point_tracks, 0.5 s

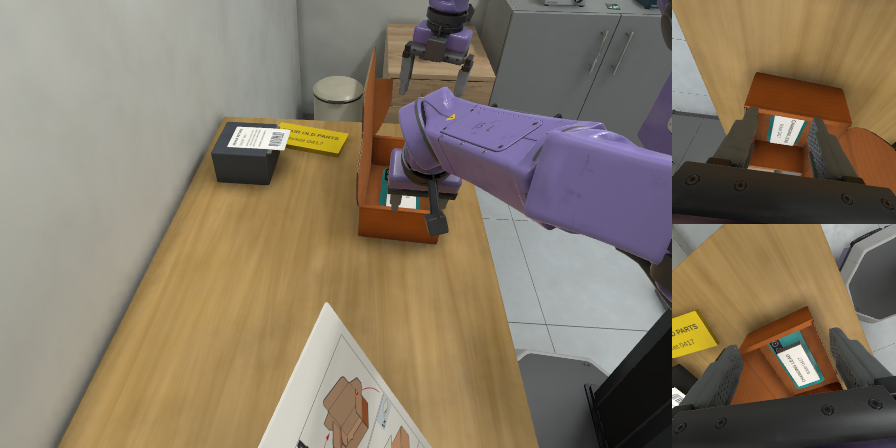R 182 -252 855, -6 74 67, 90 33 -28, 94. L 127 -33 701, 6 36 93, -99 -10 10, 55. Base. Camera 566, 0 -73 -69
0: (443.0, 28.1, 0.775)
1: (401.0, 85.4, 0.871)
2: (457.8, 99.8, 0.840)
10: (425.2, 165.4, 0.589)
11: (391.8, 199.8, 0.705)
12: (439.4, 204.2, 0.697)
base: (0.000, 0.000, 0.000)

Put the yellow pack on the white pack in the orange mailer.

0: (420.9, 9.4, 0.873)
1: (388.0, 57.9, 0.982)
2: (424.8, 79.4, 0.922)
10: (425.1, 165.2, 0.589)
11: (391.8, 199.6, 0.705)
12: (439.2, 204.0, 0.697)
